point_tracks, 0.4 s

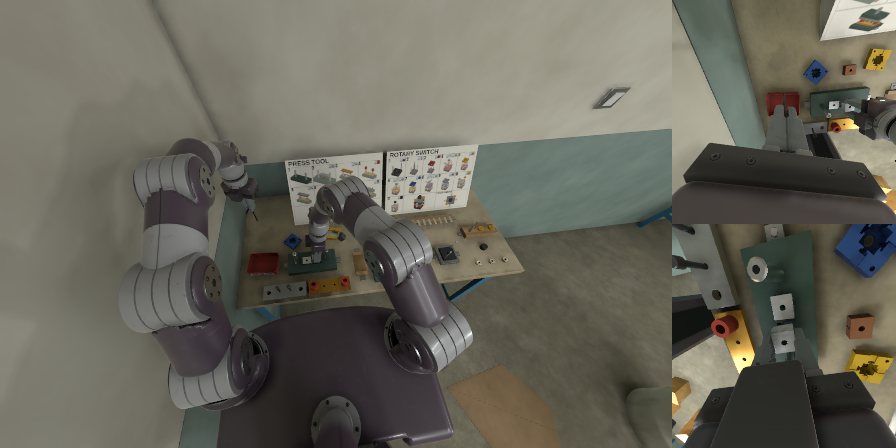R -80 129 909, -11 69 71, -15 -72 68, 30. L -299 -61 780, 0 56 83, 98 15 -9, 4. Camera 887, 0 -57 -82
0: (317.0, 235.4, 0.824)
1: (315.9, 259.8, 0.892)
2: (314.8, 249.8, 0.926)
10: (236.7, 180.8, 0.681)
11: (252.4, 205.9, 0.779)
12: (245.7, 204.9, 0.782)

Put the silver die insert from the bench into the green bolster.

0: (317.3, 236.1, 0.828)
1: (315.8, 257.3, 0.907)
2: (315.4, 253.3, 0.920)
10: (236.7, 180.9, 0.680)
11: (251.8, 205.8, 0.779)
12: (246.3, 205.0, 0.781)
